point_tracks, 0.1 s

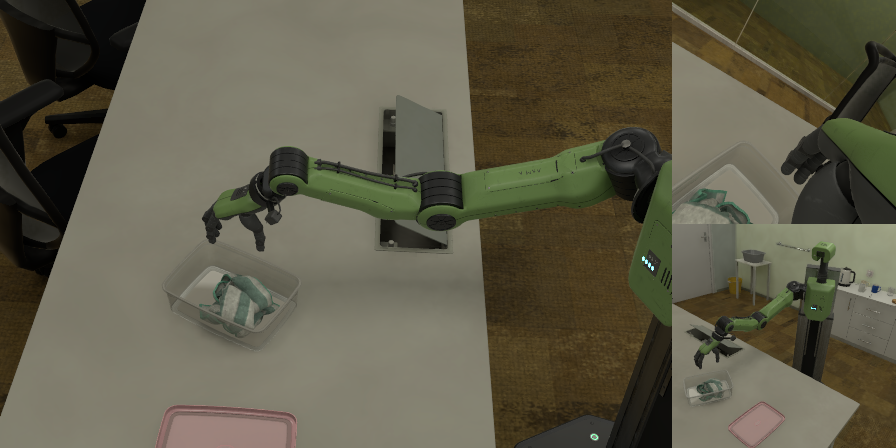R -187 31 1887, 0 68 73, -96 -20 19, 78, tips 15 1 124, 21 94 126, 4 94 126, -13 94 122. Camera 1530, 2 -72 -70
0: (230.9, 194.7, 1.800)
1: (260.4, 244.8, 1.878)
2: (211.4, 234.3, 1.896)
3: (0.015, 0.001, 0.124)
4: (0.021, 0.094, 0.126)
5: (0.004, 0.094, 0.126)
6: (-0.013, 0.094, 0.122)

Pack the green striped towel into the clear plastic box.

0: (235.0, 183.4, 1.781)
1: (272.6, 234.6, 1.855)
2: (214.2, 224.2, 1.881)
3: (0.015, -0.012, 0.123)
4: (0.021, 0.106, 0.124)
5: (0.004, 0.107, 0.125)
6: (-0.013, 0.105, 0.122)
